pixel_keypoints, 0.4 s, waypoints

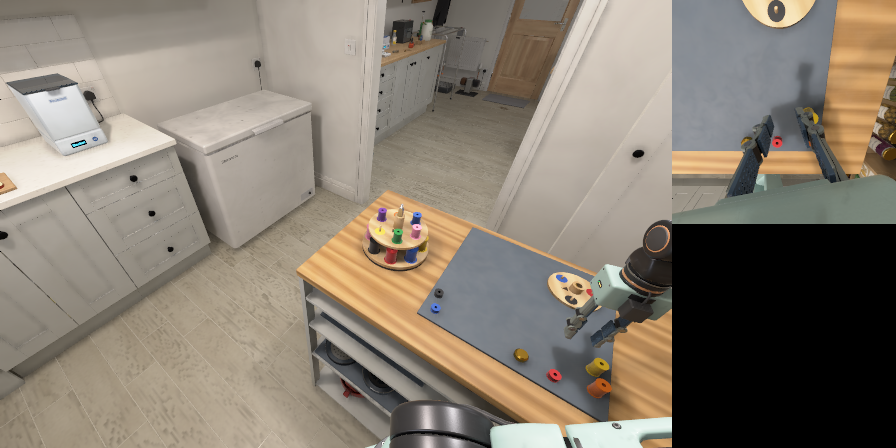R 552 242 652, 0 76 65, 92 25 -29, 41. Base. Camera 1582, 0 -76 -65

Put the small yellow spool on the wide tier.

R812648450756685456791702454 B500500500
